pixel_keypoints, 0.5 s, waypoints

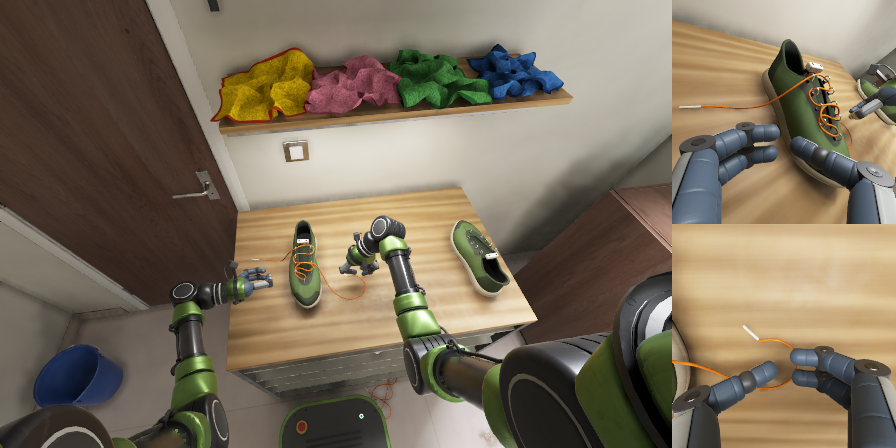R 77 165 953, 0 59 80, 97 -18 13, 12, tips 0 -15 129, 12 14 131, -12 14 130. L -216 160 895, 58 -22 79, 81 8 -58, 10, tips 0 14 130, 12 -13 130, -12 -13 131. Base. Camera 1787, 0 -60 -80

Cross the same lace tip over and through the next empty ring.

R516553543512580538518576539t500502501i500497500m500498501 L400596501436575498428571504t500500500i500500500m500500500
